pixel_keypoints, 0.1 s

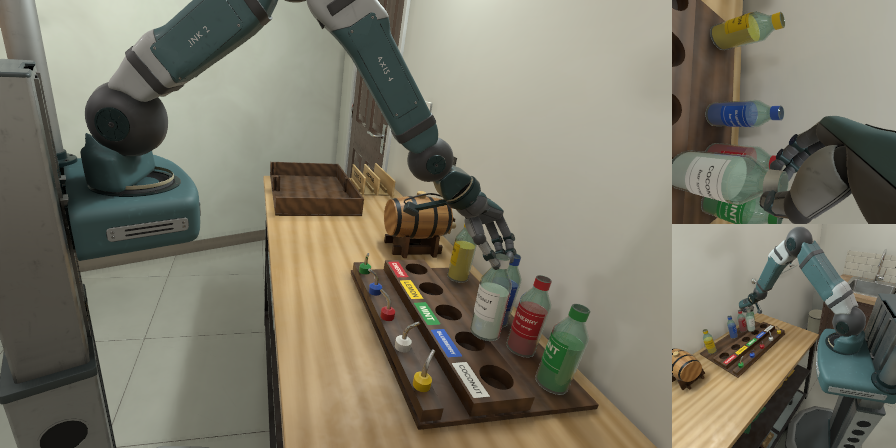R 307 64 726, 35 93 -10, 74 -21 64, 21, tips 16 25 124, 24 62 125, 7 61 125. Base. Camera 540, 8 -92 -39

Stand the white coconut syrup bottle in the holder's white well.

R647474439668573440676568426t500516496i499492498m499492497 B500500500
